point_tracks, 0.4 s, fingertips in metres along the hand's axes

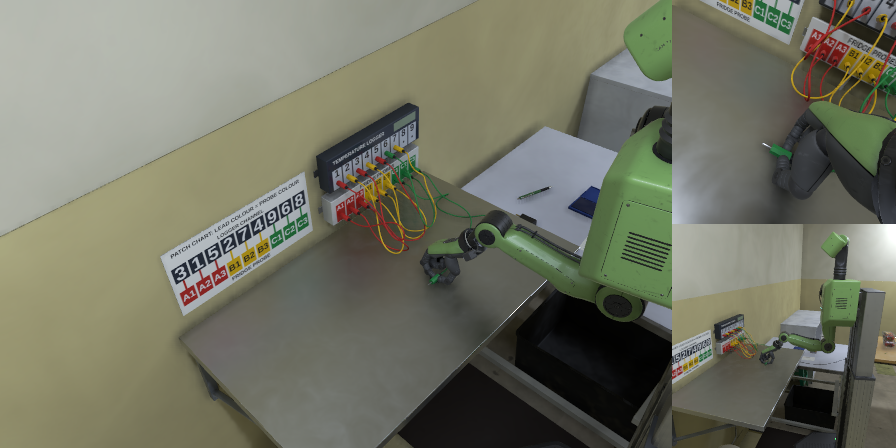R 248 139 1404, -7 85 53, -72 -41 56, 2, tips 19 35 106, 18 57 108, 7 46 63, -11 44 55. Base. Camera 1030, -8 -76 -65
0: (443.9, 238.6, 1.341)
1: (439.0, 281.2, 1.398)
2: (431.9, 277.1, 1.410)
3 thumb: (0.019, 0.035, 0.106)
4 index: (0.018, 0.057, 0.108)
5 middle: (0.007, 0.046, 0.063)
6 ring: (-0.011, 0.044, 0.055)
base: (0.000, 0.000, 0.000)

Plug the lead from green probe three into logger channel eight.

0: (443.8, 238.9, 1.342)
1: (439.9, 281.9, 1.397)
2: (431.1, 276.9, 1.412)
3 thumb: (0.019, 0.031, 0.106)
4 index: (0.018, 0.061, 0.108)
5 middle: (0.007, 0.045, 0.062)
6 ring: (-0.011, 0.044, 0.054)
